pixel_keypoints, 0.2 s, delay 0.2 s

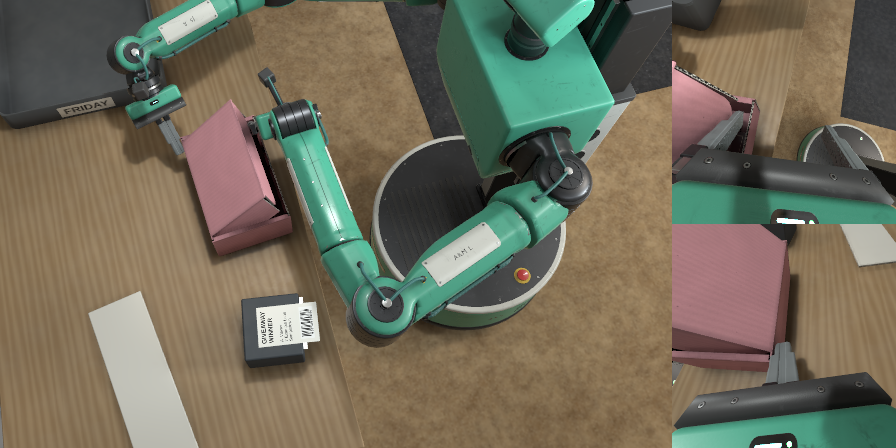R -332 -159 1408, 39 85 35, -86 48 -20, 0. L -116 -220 1394, -20 -19 96, 94 -31 13, 110. Base. Camera 1310, 0 -38 -92

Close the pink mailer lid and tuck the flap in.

R315308500348382501337390500 L458338497481321497419350496 B500500500
